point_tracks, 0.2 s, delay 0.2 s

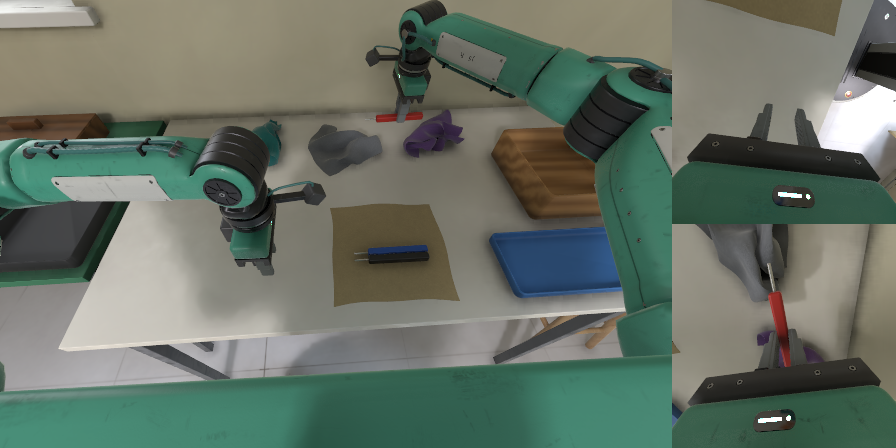R 167 -285 731, -2 49 87, -11 -86 49, 15. L -118 60 489, 0 60 80, 5 80 -60, 34. Head -3 53. Camera 511, 0 -60 -80
0: (410.5, 68.8, 0.626)
1: (400.5, 118.1, 0.722)
2: (397.5, 109.1, 0.739)
10: (250.9, 214.4, 0.393)
11: (265.8, 271.4, 0.473)
12: (268.6, 244.4, 0.505)
head: (-0.050, 0.923)

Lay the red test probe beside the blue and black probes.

0: (414.4, 86.0, 0.570)
1: (403.0, 137.0, 0.665)
2: (400.4, 129.0, 0.679)
10: (250.9, 214.5, 0.393)
11: (265.8, 271.4, 0.473)
12: (268.5, 244.4, 0.505)
